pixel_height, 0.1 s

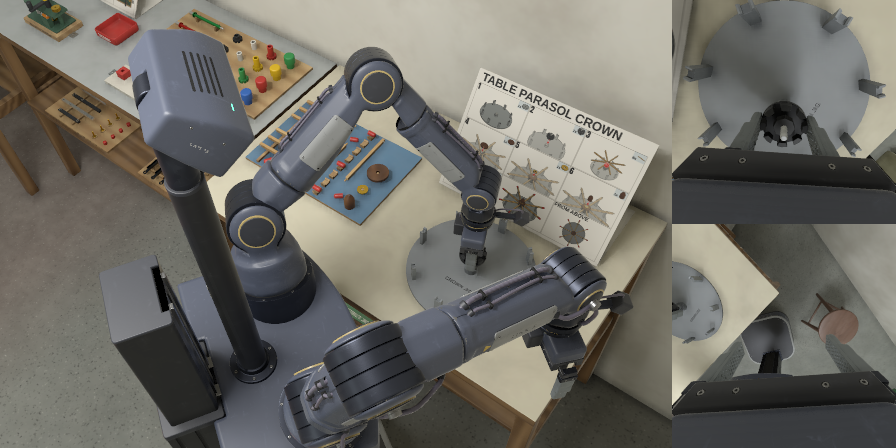R 244 1032 500, 0 100 0, 20 0 -98, 110. L 197 1292 876, 0 100 0, -29 0 -96, 58. Base. Camera 1364, -6 80 60, 100 8 0

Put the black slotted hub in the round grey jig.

R543356331 L472253069500500500490 B500500500
